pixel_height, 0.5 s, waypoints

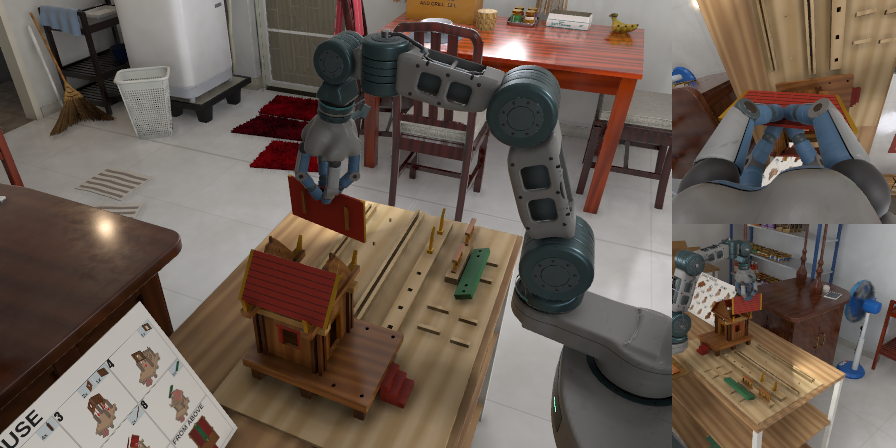R -31 528 872, -13 99 7, 16 9 -98, 6, tips 0 -12 157, 12 0 157, 0 13 156, -13 0 157. Base. Camera 870, -1 57 82, 100 2 0

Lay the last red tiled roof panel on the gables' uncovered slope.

R320218310501481498494t500513493i480499488m500481489r521499488 B500500501
